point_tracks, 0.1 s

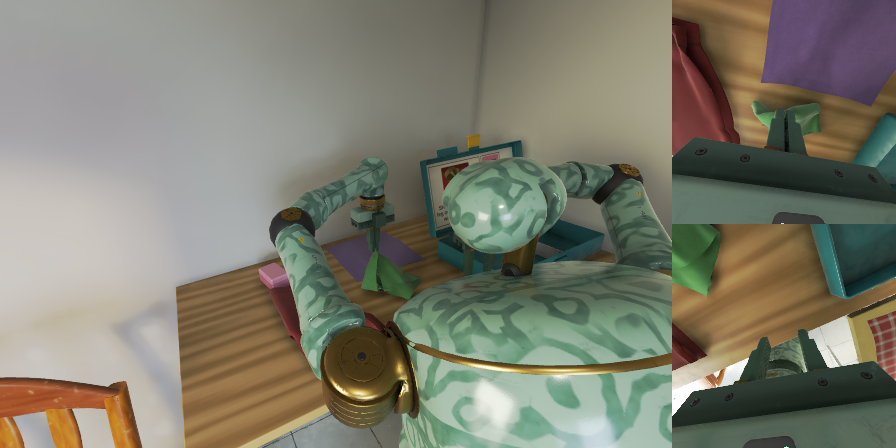R 332 107 766, 8 91 41, 97 -16 17, 40. L 106 64 920, 7 91 40, 91 -22 35, 2. Base. Camera 544, -8 -91 -40
0: (482.1, 222.2, 0.717)
1: (465.1, 271.1, 0.761)
2: (488.1, 266.5, 0.771)
10: (371.3, 205.8, 0.872)
11: (375.9, 244.6, 0.924)
12: (369.0, 246.5, 0.916)
base: (0.000, 0.000, 0.000)

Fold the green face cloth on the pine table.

0: (482.0, 222.2, 0.717)
1: (465.1, 271.1, 0.761)
2: (488.0, 266.5, 0.770)
10: (370.2, 206.5, 0.878)
11: (374.4, 245.0, 0.930)
12: (368.2, 246.7, 0.923)
